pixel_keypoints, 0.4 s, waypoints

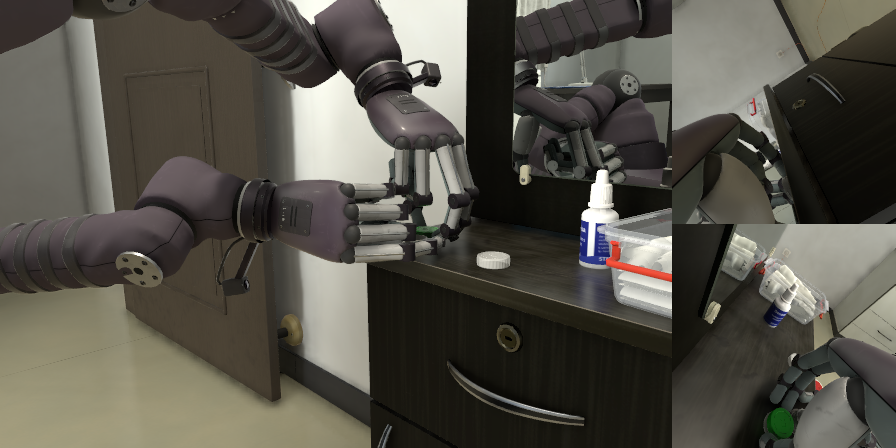R 105 3 671, 8 98 19, 46 13 -88, 30, tips 15 20 139, 24 65 140, 6 65 140, -9 32 70, -22 32 62. L 83 13 645, 91 1 41, -40 -19 90, 29, tips 15 -10 140, 15 -74 141, 7 -35 80, -9 -32 70, -22 -32 62. Camera 789, -4 -98 -21

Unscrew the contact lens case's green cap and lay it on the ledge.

R586336493578498498604510489t500499500i500499500m500500500r500500500l499500500 L470516500565510497587523503t500500500i500500500m500500500r500500500l500500500
